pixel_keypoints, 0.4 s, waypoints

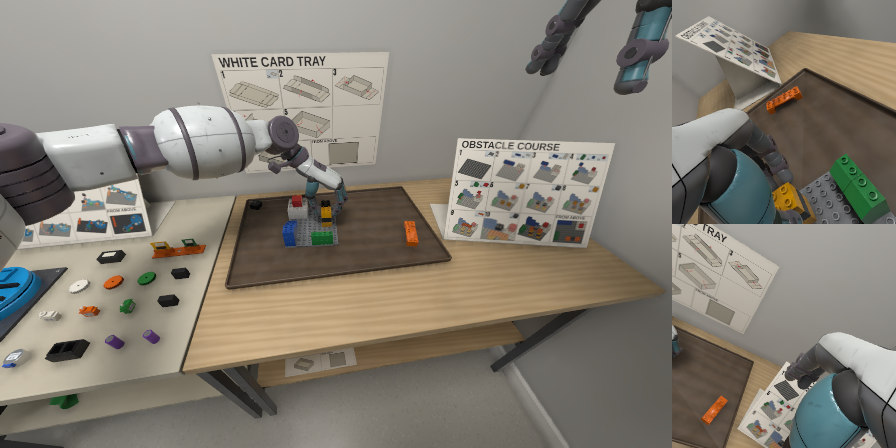R 310 -200 285, 0 75 66, 3 -66 75, 119, tips 21 -14 152, 30 130 154, 6 130 155. L -30 -46 704, 1 76 66, -100 2 -1, 29, tips 22 -32 153, 30 -82 155, 5 -81 154. Base. Head 2 41. Camera 505, 0 -75 -66

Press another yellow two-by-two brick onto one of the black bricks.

R834091501t500500500 L488421489479473490500473490t500510500i500489500m500488500 B500500500
